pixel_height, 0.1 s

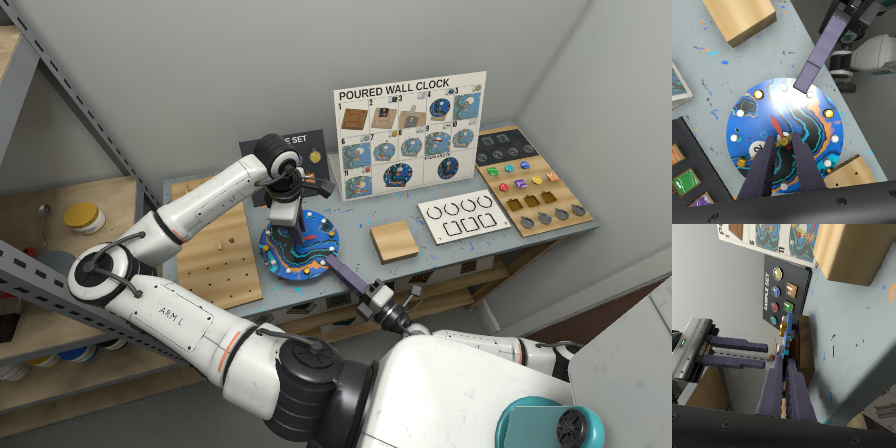R 16 702 328, -72 0 69, 0 100 0, 6. L -61 656 379, 9 100 -1, -10 0 -99, 24. Base. Camera 744, 3 85 53, 100 -4 0

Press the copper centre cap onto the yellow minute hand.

R330261042500500500494 L280230093 B500500500
